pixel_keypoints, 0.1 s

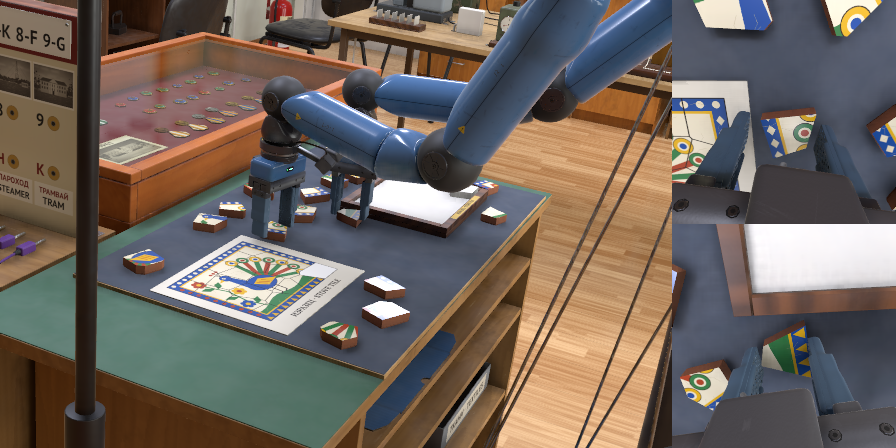R 26 -27 1833, -10 92 37, 95 20 -24, 44. L -108 0 1734, -10 92 37, 59 -25 77, 62. Base. Camera 687, 10 -92 -37

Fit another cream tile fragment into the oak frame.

R523370497501459497529467498 L443400500 B500500500
